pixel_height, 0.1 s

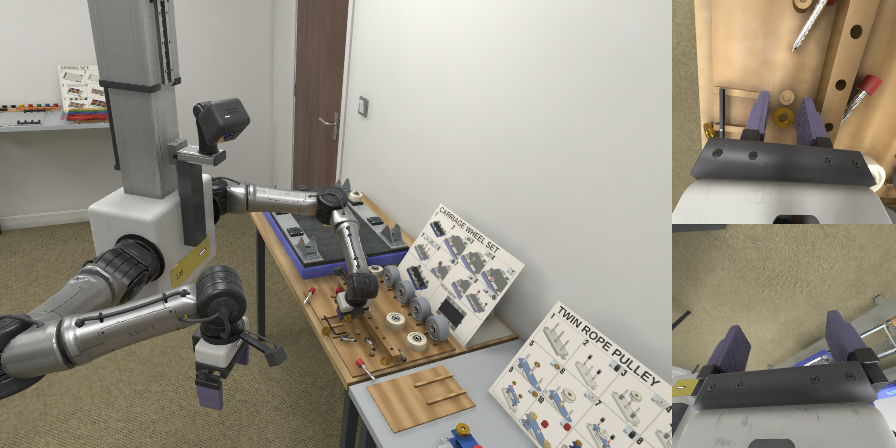R -148 617 590, 0 100 0, -23 0 -97, 94. L 96 911 1162, -18 88 43, 92 0 38, 35. Base. Camera 932, 3 46 89, 100 -7 0

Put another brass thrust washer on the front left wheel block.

L346311020500500500465 B500500500
